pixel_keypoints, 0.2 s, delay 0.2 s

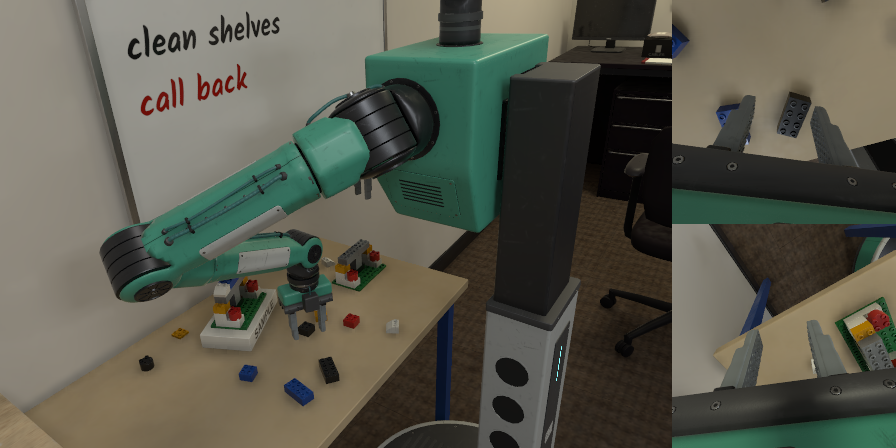R 87 -100 1681, 6 90 42, 55 32 -77, 44. L -62 239 1179, 6 90 44, 92 -22 33, 54. Base. Camera 817, -6 -90 -43

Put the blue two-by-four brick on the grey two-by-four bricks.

R524400500 L455638441475694450446717436 B500500500
